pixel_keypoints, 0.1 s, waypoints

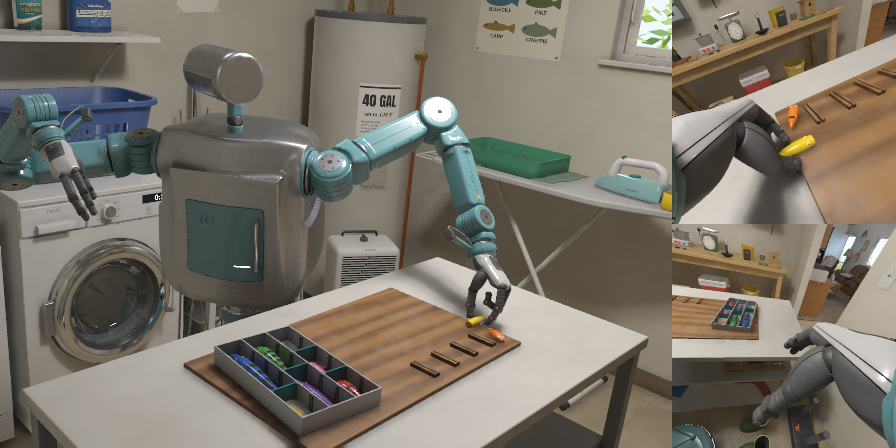R -495 -43 1427, 39 83 40, 27 32 -91, 96, tips 15 -12 123, 21 106 124, 4 106 125. L 318 203 1560, -36 93 -1, -71 -27 65, 17, tips 16 -24 125, 15 -68 125, 7 -44 68. Base. Camera 674, 7 -95 -31

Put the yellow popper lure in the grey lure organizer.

R223390500257455500254480500 L661558499638632502650638505t499498500i500500500m499500507 B500500500
